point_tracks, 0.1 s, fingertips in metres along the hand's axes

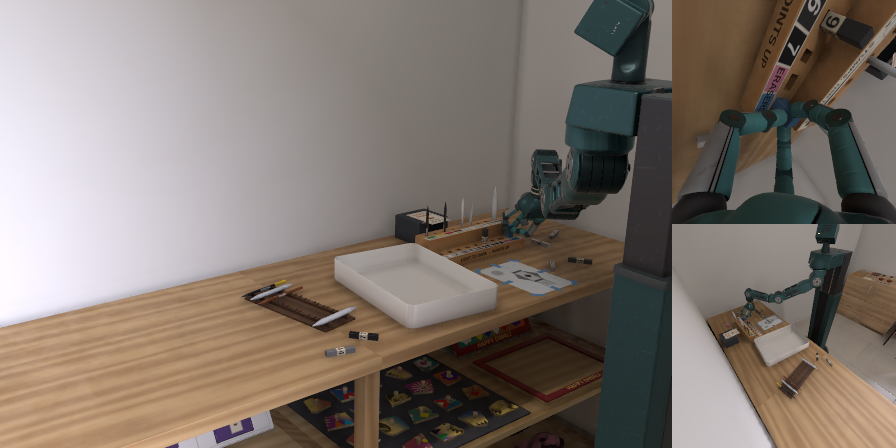R 521 13 2267, -36 55 75, -41 -82 40, 9, tips 0 -5 145, 15 9 152, -15 8 152. Base. Camera 747, 0 -95 -30
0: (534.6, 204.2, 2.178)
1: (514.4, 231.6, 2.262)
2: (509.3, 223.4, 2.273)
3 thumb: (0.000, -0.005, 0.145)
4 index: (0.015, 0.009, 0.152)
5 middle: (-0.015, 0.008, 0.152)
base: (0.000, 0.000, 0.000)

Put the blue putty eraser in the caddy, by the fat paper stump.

0: (534.5, 205.9, 2.179)
1: (513.4, 231.9, 2.265)
2: (510.0, 226.3, 2.273)
4 index: (-0.003, -0.002, 0.141)
5 middle: (0.003, -0.002, 0.141)
